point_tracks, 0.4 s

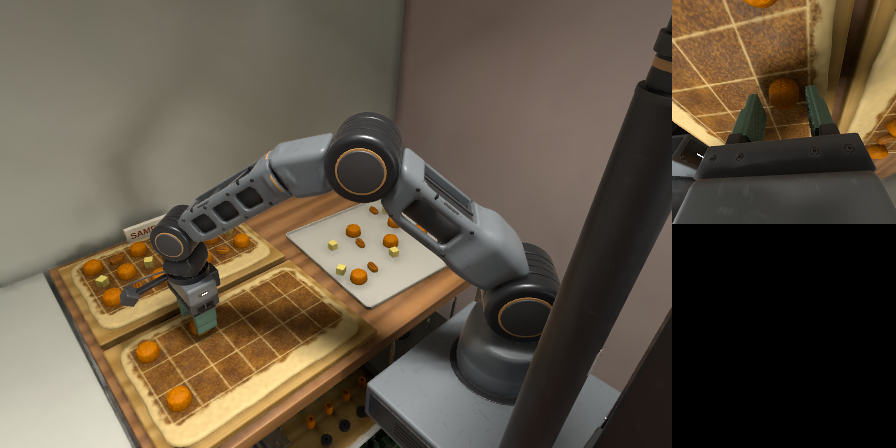R -256 170 839, -1 83 56, -66 -42 62, 50. Base. Camera 670, 1 -83 -56
0: (185.9, 264.0, 0.772)
1: (206.4, 324.8, 0.818)
2: (188.6, 304.1, 0.861)
base: (0.000, 0.000, 0.000)

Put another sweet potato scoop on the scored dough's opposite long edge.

0: (221.5, 232.9, 0.809)
1: (240.7, 291.9, 0.857)
2: (219.0, 275.2, 0.896)
